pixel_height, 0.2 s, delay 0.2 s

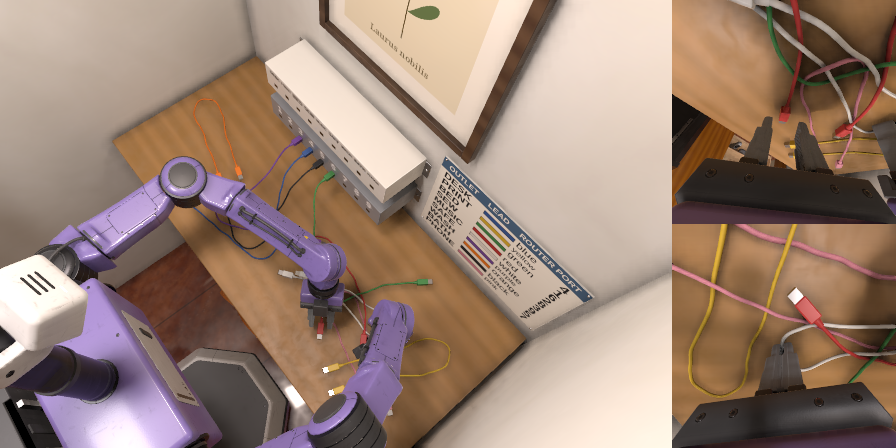R 142 1203 240, 7 99 8, -76 0 65, 4. L -23 1168 262, -4 92 -39, 99 0 -11, 33. Base. Camera 1220, 1 91 40, 100 -1 0

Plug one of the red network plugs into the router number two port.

R387332016500500500496 L320324019511501499500 B500500500
